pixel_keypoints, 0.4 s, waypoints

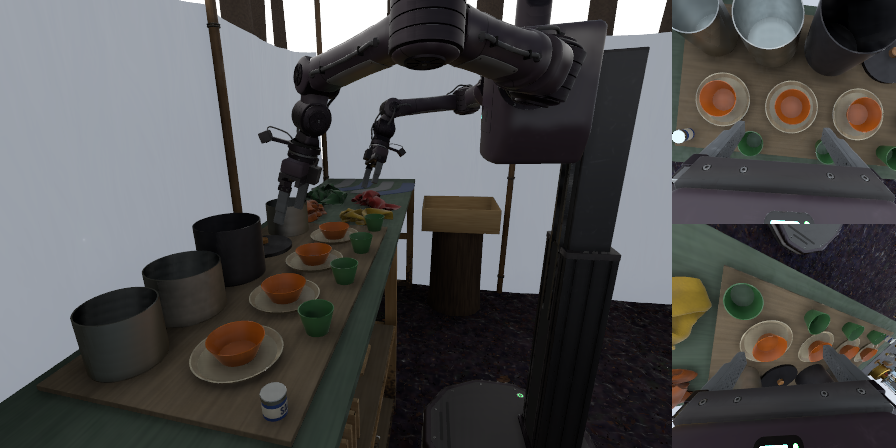R 122 -151 1313, -27 96 -10, 22 -4 -97, 110. L -103 -30 810, -25 90 36, 25 -30 92, 110. Base. Camera 1266, -4 -95 -30

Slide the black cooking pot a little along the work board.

R524392431505442427529443441 L465402499
